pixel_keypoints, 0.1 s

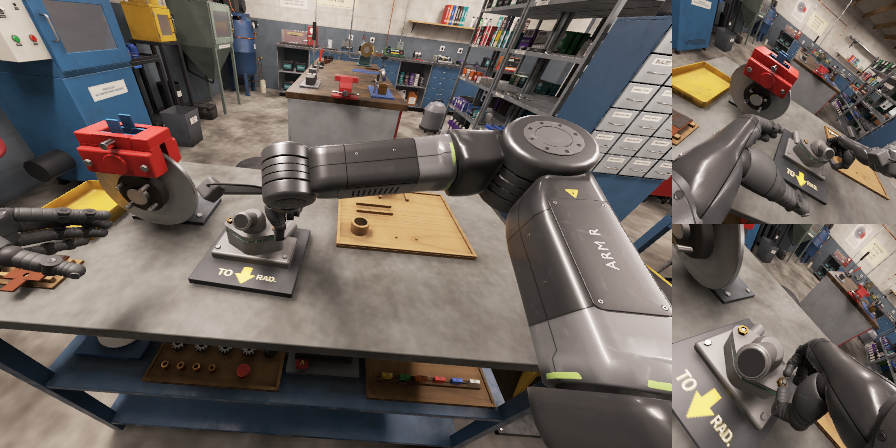R -122 13 520, -11 73 67, -24 -67 70, 6, tips 17 32 106, 18 62 108, 6 43 74, -10 40 66, -21 39 59. L -327 22 323, 82 13 56, 43 53 -73, 96, tips 15 12 123, 21 -106 124, 4 -106 125, -13 -107 122, -28 -104 102. Base. Head -26 28. Camera 435, 10 -77 -63

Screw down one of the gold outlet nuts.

R438435498442512503441502494t500503500i501495500m500500500r500500501l500500500 B500500500
